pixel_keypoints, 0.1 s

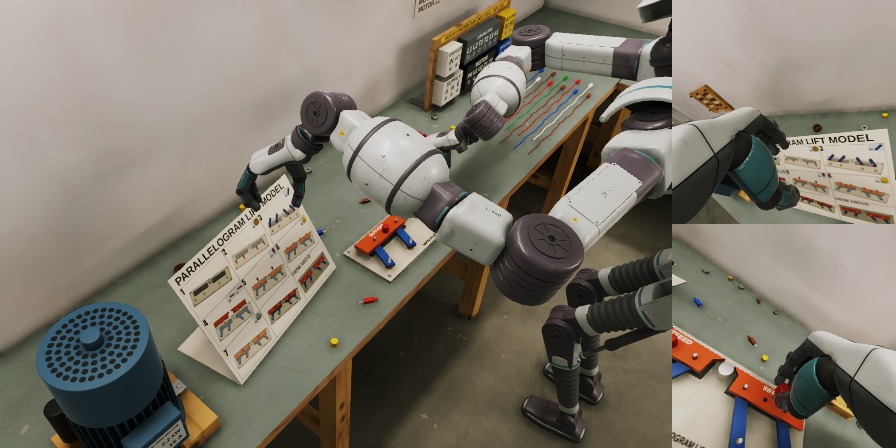R 285 -145 1613, 0 74 67, -76 -44 48, 8, tips 20 43 153, 34 73 155, 8 70 153. L -129 -52 1168, 0 75 67, 100 -1 1, 64, tips 21 -16 153, 34 -100 155, 9 -101 154. Base. Camera 1085, 0 -74 -67

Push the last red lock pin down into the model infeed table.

R598380502596432503591429500t503516495i498489497m500495498 L435392500461461500419462500t500500500i500500500m500500500 B500500500
